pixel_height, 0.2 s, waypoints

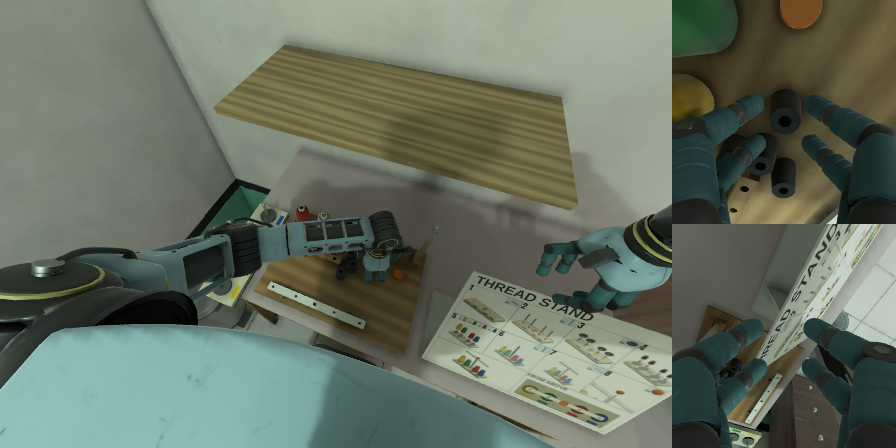R 379 396 131, 0 100 -1, 11 -1 -99, 29, tips 19 -23 131, 19 23 131, -19 23 131, -19 -23 131. L 104 676 266, 0 100 0, 4 0 -100, 30, tips 19 23 131, 19 -23 131, -19 -23 131, -19 23 131. Base. Head 18 58. Camera 730, 0 85 53, 100 0 0

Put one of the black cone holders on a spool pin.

R562282334500500500501t500500500i500500500m500500500r500500500 L370271029500500500501t500500501i500499500m500499500r500500500 B500500500 E499500
